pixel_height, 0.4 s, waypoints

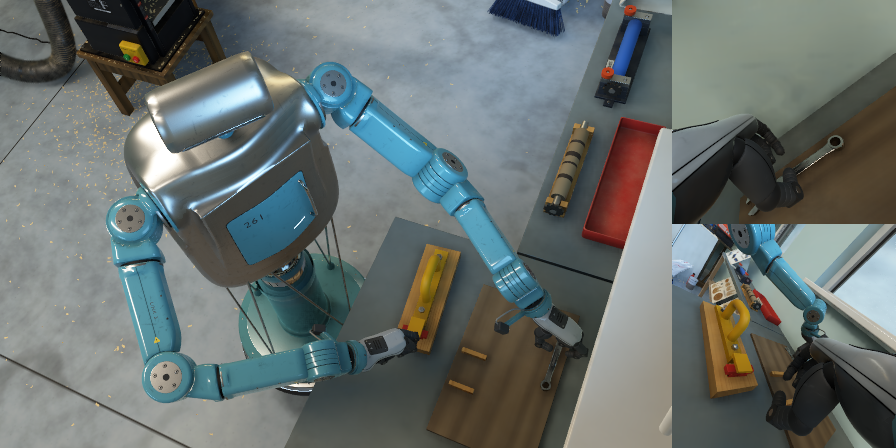R -86 1374 518, 28 96 10, 90 -29 31, 10, tips 17 29 107, 18 65 108, 6 43 74. L 241 1442 523, 0 99 -15, -91 6 41, 13, tips 18 -27 107, 17 -67 108, 6 -43 74. Base. Camera 1473, -14 84 52, 99 16 0

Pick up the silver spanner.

R401351099500500500501t500500500i500500500m500500500 L555354003500500500501t500500500i500500500m500500500 B500500500
